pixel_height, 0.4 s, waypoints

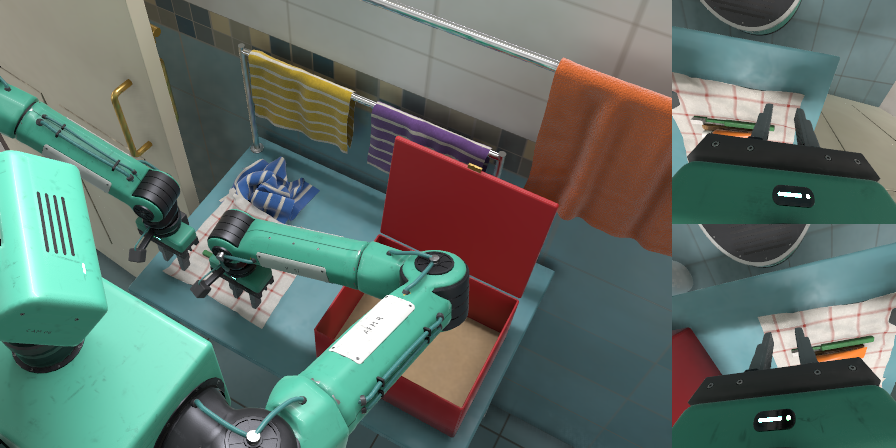R -191 1269 717, 0 100 0, -85 0 53, 33. L -339 1269 805, 0 100 -1, -85 0 53, 33. Base. Camera 1328, -1 82 57, 100 1 0

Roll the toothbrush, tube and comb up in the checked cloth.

R248312013500500500500 L176273013 B500500500
